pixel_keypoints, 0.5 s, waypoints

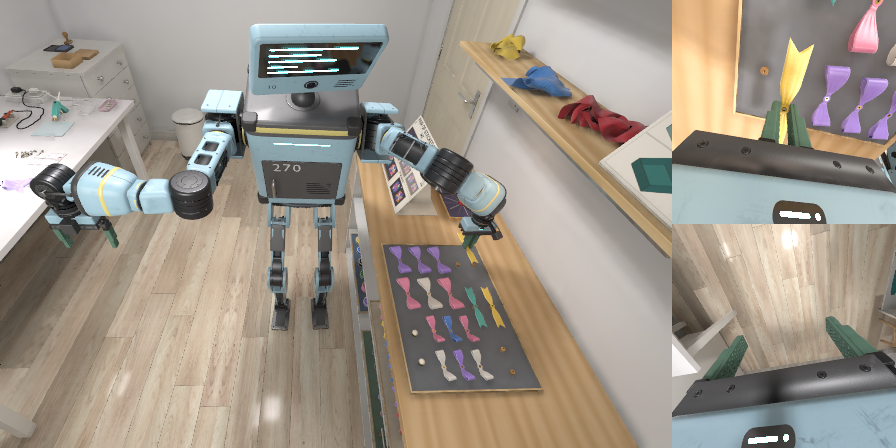R -682 52 943, -8 72 69, 99 2 10, 110. L 485 77 1241, -8 72 69, -99 1 -13, 11. Base. Camera 969, 8 -72 -69

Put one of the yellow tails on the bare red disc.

R237478500 L649447601635483594639481595 B500500500
